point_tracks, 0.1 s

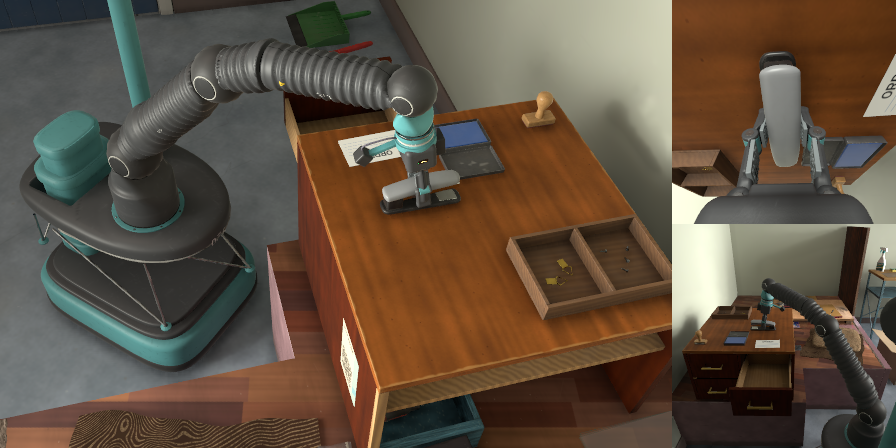R 150 -61 1286, 14 62 77, -24 -73 64, 34. Camera 1717, 3 -66 -75
0: (414.6, 141.7, 1.194)
1: (423.1, 199.8, 1.269)
2: (413.5, 178.5, 1.303)

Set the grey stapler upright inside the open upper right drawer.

0: (414.7, 142.0, 1.195)
1: (420.0, 193.2, 1.281)
2: (416.5, 185.4, 1.294)
